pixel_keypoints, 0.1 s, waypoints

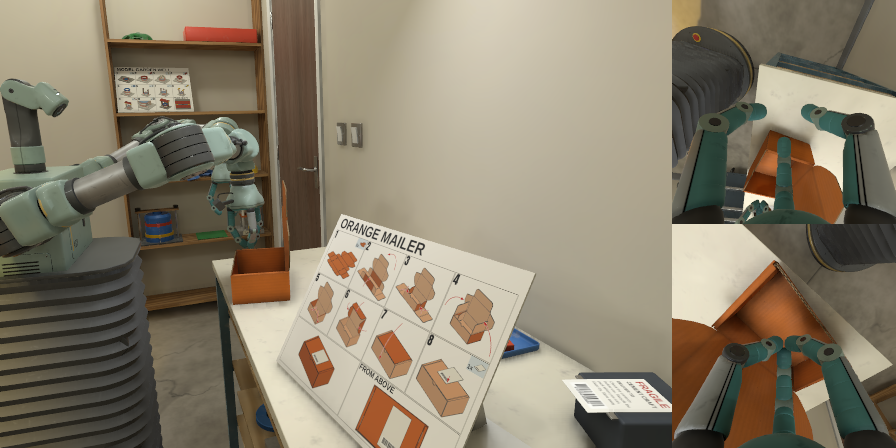R -221 46 1208, 6 97 23, -48 -17 86, 3, tips 0 -10 147, 9 5 147, -8 5 147. L -331 -43 1477, 2 98 22, 44 -21 87, 46, tips 0 31 146, 27 -15 146, -27 -16 147. Base. Camera 451, -2 -97 -23

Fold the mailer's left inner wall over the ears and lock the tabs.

R381466494394536492391532498t500500500i500500500m500500500 L391421500401475503386481497t500501500i500500500m500500500 B500500500
